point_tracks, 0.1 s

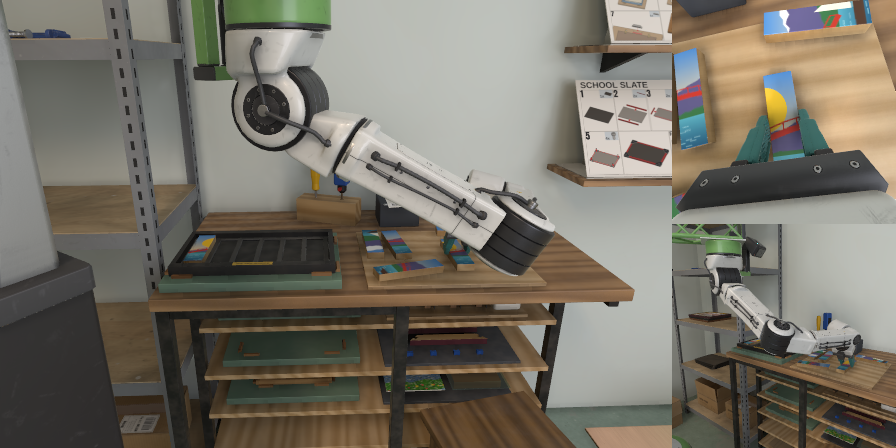R 301 58 1172, -2 58 82, 100 -2 4, 41. Base. Camera 1335, 0 -94 -34
0: (467.9, 218.0, 1.074)
1: (443.6, 246.5, 1.171)
2: (467.7, 246.0, 1.174)
base: (0.000, 0.000, 0.000)

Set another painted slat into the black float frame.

0: (468.2, 216.2, 1.073)
1: (445.8, 244.8, 1.170)
2: (465.9, 244.4, 1.172)
